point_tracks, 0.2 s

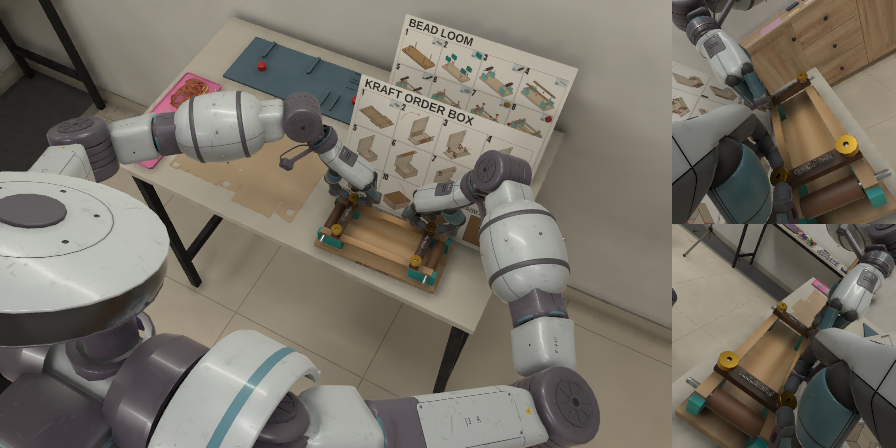R 213 10 1376, 6 53 84, -93 -27 24, 7, tips 25 38 132, 26 78 135, 9 54 89. L 41 -56 1429, 5 52 85, -94 -28 22, 7, tips 24 -38 132, 26 -78 134, 9 -54 89. Base. Camera 2068, -5 -53 -85
0: (434.7, 196.9, 1.275)
1: (436.6, 229.2, 1.373)
2: (424.7, 225.9, 1.380)
3: (0.025, 0.038, 0.132)
4: (0.026, 0.078, 0.135)
5: (0.009, 0.054, 0.089)
10: (351.5, 167.8, 1.326)
11: (347.3, 197.3, 1.432)
12: (358.4, 200.4, 1.426)
13: (0.024, -0.038, 0.132)
14: (0.026, -0.078, 0.134)
15: (0.009, -0.054, 0.089)
base: (0.000, 0.000, 0.000)

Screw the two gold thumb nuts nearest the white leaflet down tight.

0: (436.2, 197.6, 1.273)
1: (435.3, 230.4, 1.371)
2: (428.2, 225.4, 1.379)
3: (0.025, 0.043, 0.130)
4: (0.027, 0.070, 0.132)
5: (0.009, 0.054, 0.085)
10: (352.3, 167.7, 1.325)
11: (350.2, 196.7, 1.431)
12: (356.7, 201.3, 1.423)
13: (0.024, -0.044, 0.131)
14: (0.027, -0.071, 0.132)
15: (0.009, -0.054, 0.085)
